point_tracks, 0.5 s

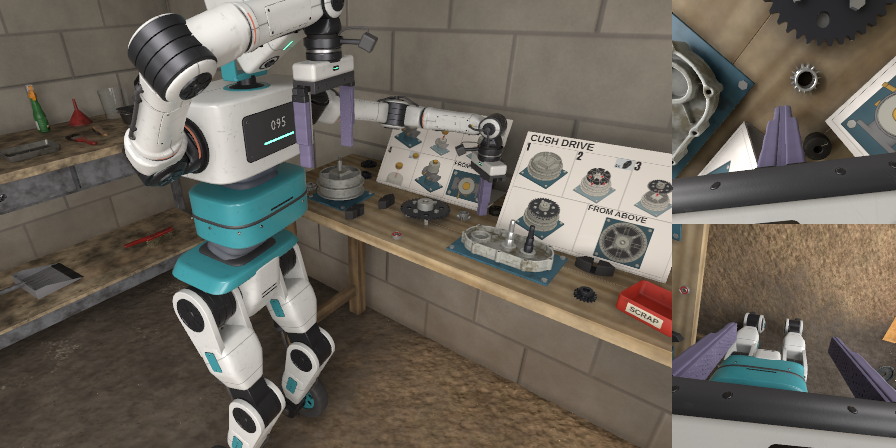R -15 -144 853, 4 88 47, -54 41 -73, 128. L 441 -40 1331, 4 88 47, -15 -46 88, 0. Base. Camera 1460, -3 -88 -47
0: (324.3, 84.7, 0.797)
1: (347.3, 138.2, 0.907)
2: (304.4, 160.2, 0.799)
10: (486.0, 172.4, 1.275)
11: (479.7, 208.2, 1.340)
12: (482.6, 211.1, 1.322)
base: (0.000, 0.000, 0.000)

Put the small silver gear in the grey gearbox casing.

0: (324.2, 84.6, 0.797)
1: (347.2, 138.2, 0.907)
2: (304.4, 160.2, 0.799)
10: (470.3, 159.6, 1.286)
11: (460.9, 193.5, 1.367)
12: (471.6, 201.0, 1.316)
